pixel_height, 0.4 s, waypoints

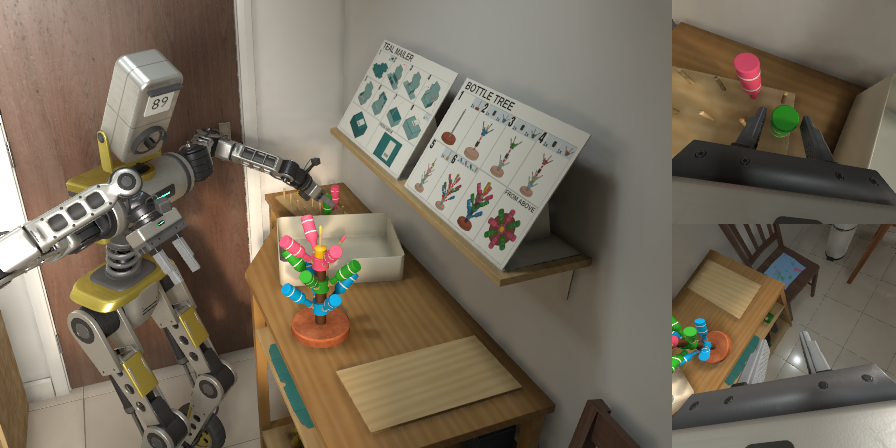R -296 673 1043, 55 79 -27, -45 0 -90, 43. L -19 960 1959, 62 70 35, 48 1 -88, 48. Base. Camera 1047, 1 47 88, 100 -1 0

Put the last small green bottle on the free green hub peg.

R184270374 L327200086500500500479 B500500500
